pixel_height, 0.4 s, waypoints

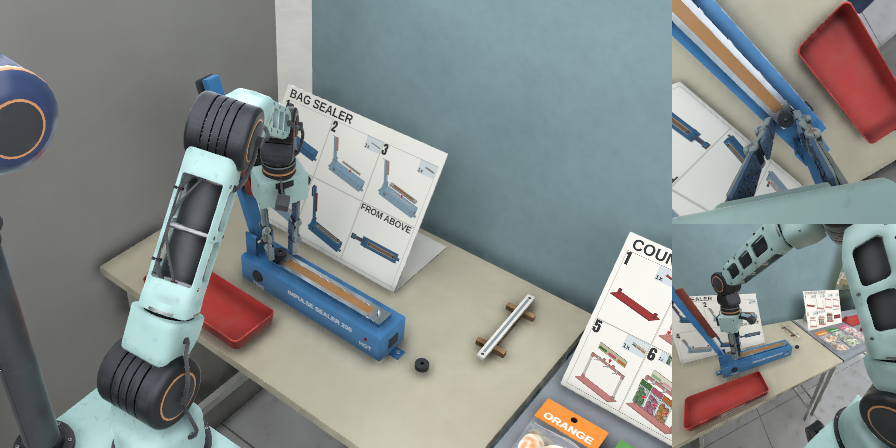R -94 1045 1247, 0 100 0, -92 -1 -38, 34. Base. Camera 1143, 1 62 78, 100 -1 0

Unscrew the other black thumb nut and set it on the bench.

R280245099499603500499 B500500500
